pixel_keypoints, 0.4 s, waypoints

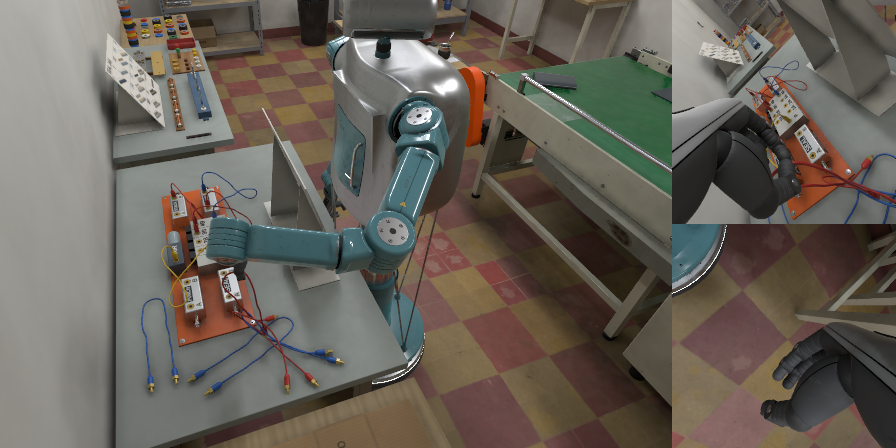R 18 -55 1970, 55 23 80, -73 59 33, 25, tips 15 27 124, 21 67 125, 4 67 126. L -208 105 966, -1 75 66, 35 63 -70, 0, tips 18 -39 106, 19 -52 109, 6 -44 64. Base. Camera 1795, 2 -75 -67

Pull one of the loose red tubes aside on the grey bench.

R488469500508474499498485501t500500500i500500500m500500499 L396510500t500496498i501505497m500500500
